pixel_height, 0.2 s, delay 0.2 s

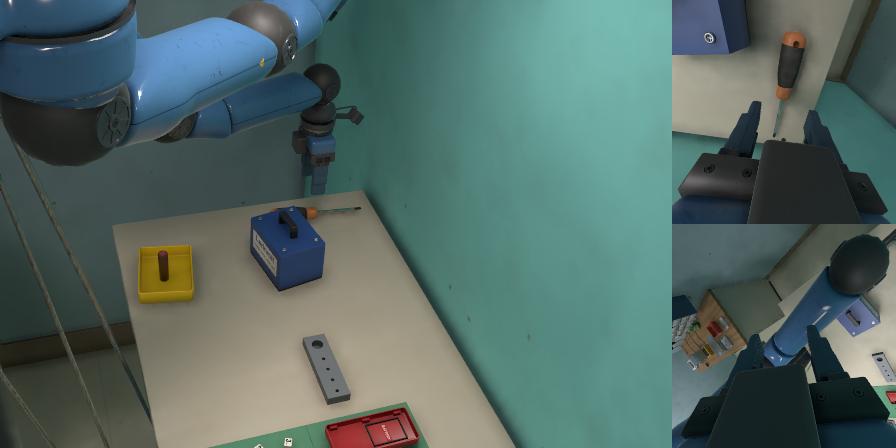R -30 618 1290, -49 86 18, 85 51 -12, 55. L 37 975 1345, 0 100 0, -33 0 95, 55. Base. Camera 1076, 5 63 78, 100 -9 0

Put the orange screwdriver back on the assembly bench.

done
